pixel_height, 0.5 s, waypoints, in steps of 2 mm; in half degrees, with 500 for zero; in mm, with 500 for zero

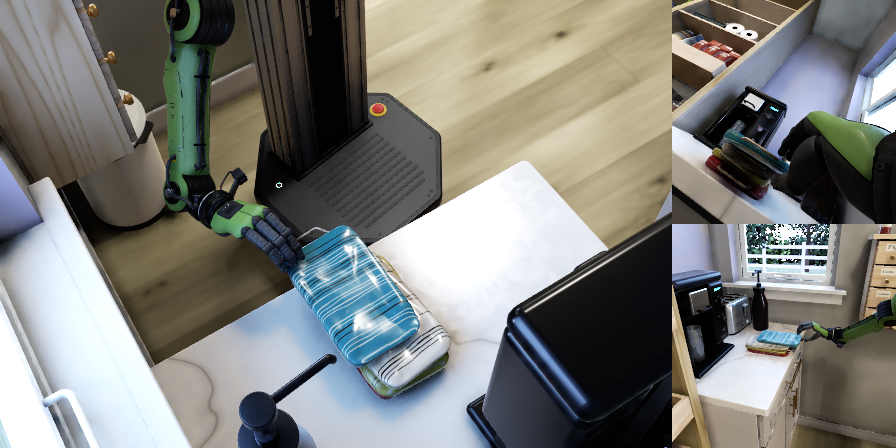R -129 1170 655, 67 44 -60, 32 -90 -29, 28, tips 15 25 124, 21 68 126, 4 68 125, -12 69 122. Camera 2149, -4 85 52, 100 5 0

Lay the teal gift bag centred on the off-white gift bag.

R275244499499491501506t500497500i500503500m500503500r500503500
